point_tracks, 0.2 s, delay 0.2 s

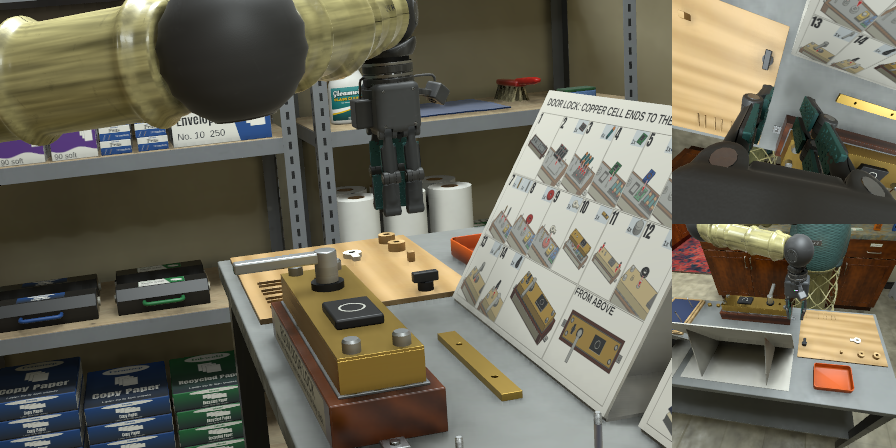R 79 -35 1225, 9 97 22, 22 20 -96, 37. Camera 381, -8 -97 -21
0: (389.4, 102.3, 1.199)
1: (390.6, 192.1, 1.252)
2: (403.1, 199.6, 1.197)

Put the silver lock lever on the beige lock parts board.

0: (353.7, 65.4, 1.119)
1: (355.8, 163.1, 1.172)
2: (367.4, 169.6, 1.117)
